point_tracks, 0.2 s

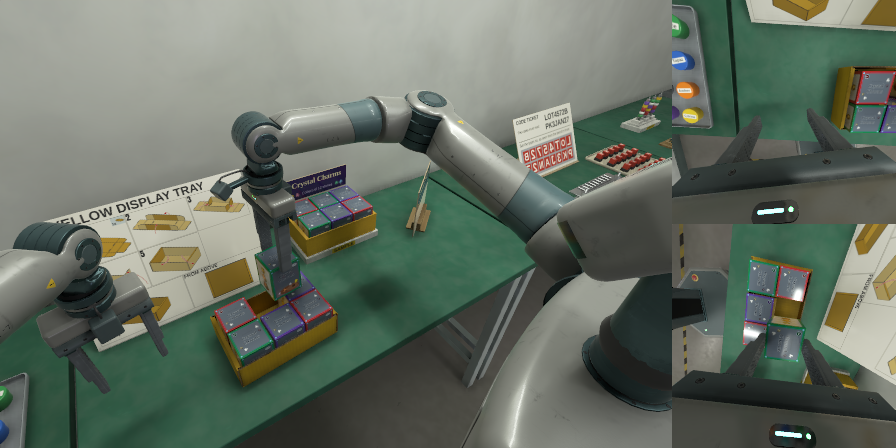R -126 64 740, 1 80 61, -61 -48 63, 67. L -344 239 601, 0 79 61, 72 -42 54, 84. Base. Camera 1503, 0 -79 -61
0: (267.5, 206.1, 0.667)
1: (285.6, 265.2, 0.712)
2: (264.6, 242.8, 0.767)
10: (103.8, 319.8, 0.528)
11: (162.6, 345.0, 0.630)
12: (98.6, 384.6, 0.573)
base: (0.000, 0.000, 0.000)

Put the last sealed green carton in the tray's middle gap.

0: (251.2, 214.8, 0.654)
1: (269.2, 274.5, 0.699)
2: (250.6, 250.7, 0.754)
10: (103.5, 320.1, 0.527)
11: (162.4, 345.3, 0.630)
12: (98.4, 384.9, 0.573)
